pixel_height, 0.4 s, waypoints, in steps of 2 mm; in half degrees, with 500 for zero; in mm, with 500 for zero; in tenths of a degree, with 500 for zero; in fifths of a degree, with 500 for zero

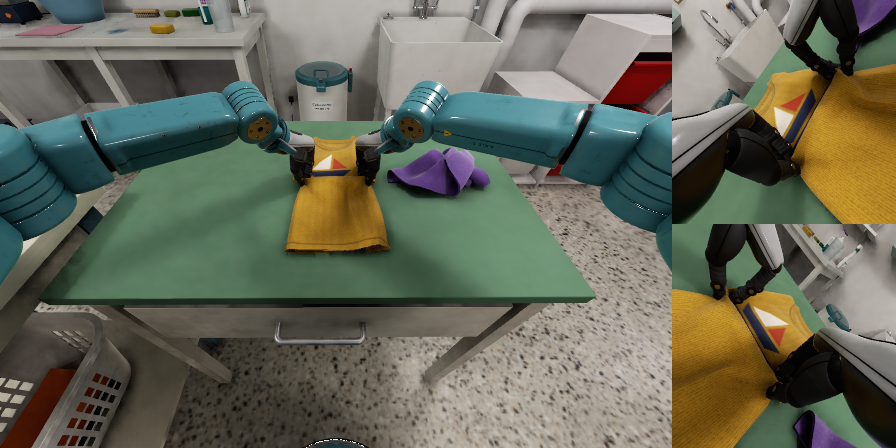R 72 377 478, 0 100 1, -43 -1 90, 0, tips 17 36 126, 22 52 126, 4 46 125. L -75 378 476, 0 100 0, -42 0 -91, 0, tips 15 -36 125, 21 -51 126, 4 -51 125. Base. Head 0 49. Camera 1215, 0 75 66, 100 0 0

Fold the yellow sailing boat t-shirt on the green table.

R366176419499500500500t503533485i497480491m501491495 L302176419499500501499t503469486i498520490m501507496 B500500500 E501500
